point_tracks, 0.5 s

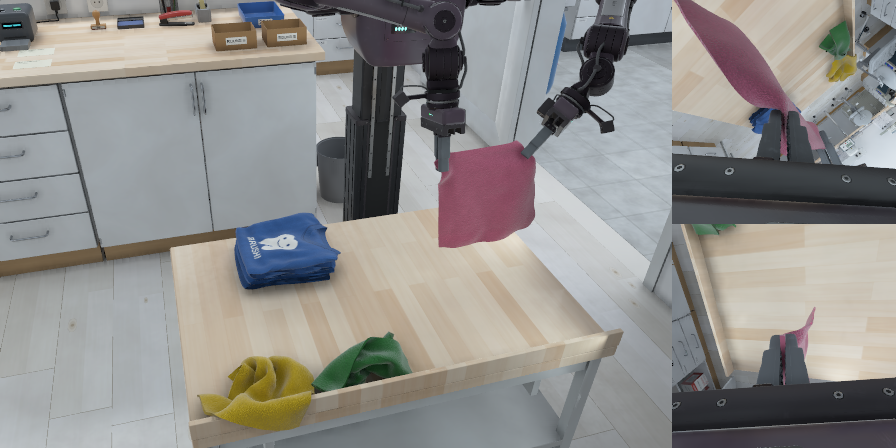R 219 -121 1282, 6 94 34, -28 -31 91, 3. L 409 -153 1326, -65 75 13, -23 -4 -97, 6. Base. Camera 1713, 2 -82 -56
0: (441.2, 105.8, 1.241)
1: (443.5, 165.4, 1.271)
2: (438.7, 162.9, 1.292)
10: (566.3, 108.2, 1.311)
11: (527.2, 150.5, 1.314)
12: (526.4, 152.3, 1.339)
base: (0.000, 0.000, 0.000)

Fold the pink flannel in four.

0: (441.1, 105.8, 1.241)
1: (443.0, 165.3, 1.272)
2: (438.8, 163.1, 1.291)
10: (566.6, 108.1, 1.311)
11: (527.6, 150.4, 1.313)
12: (526.7, 152.3, 1.340)
